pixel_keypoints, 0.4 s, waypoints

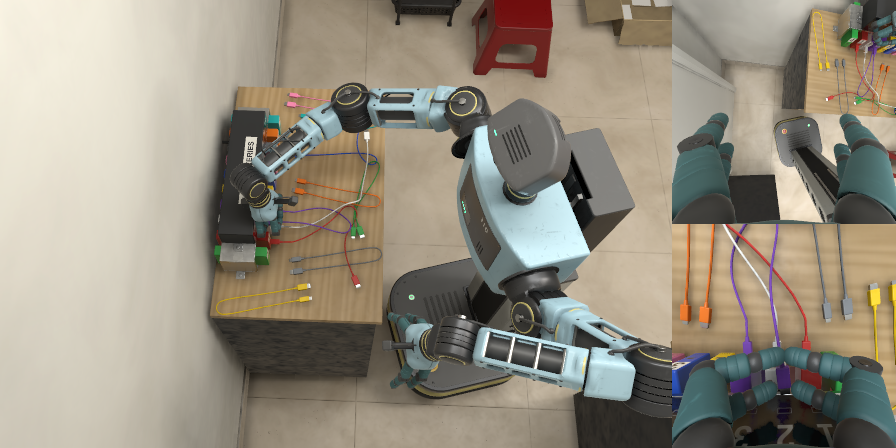R -160 -7 1693, 19 41 89, -4 91 -41, 0, tips 19 -6 109, 19 7 109, -19 14 108, -19 -15 108. L 132 251 1287, -32 24 91, -1 -97 25, 112, tips 19 66 131, 19 -66 131, -19 -66 131, -19 66 131. Base. Camera 2435, -1 -40 -92

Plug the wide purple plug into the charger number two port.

R423464499437489499436500499t500499499i500501500m500496501r500503501 L592679500
